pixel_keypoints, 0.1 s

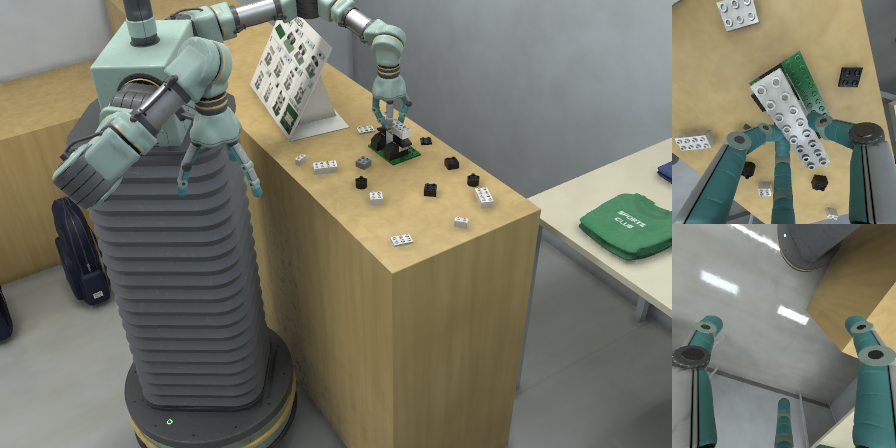R -214 -88 1411, 5 80 60, 91 -29 30, 142, tips 0 -82 147, 71 41 147, -71 41 147. L 148 -277 2048, 5 80 59, 86 -34 39, 17, tips 0 37 146, 5 -5 145, -5 -5 145. Base. Camera 2048, -5 -80 -59

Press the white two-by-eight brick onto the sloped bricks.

R379347500 L552292502558347503545354502t500472489i471519473m528519473 B500500500
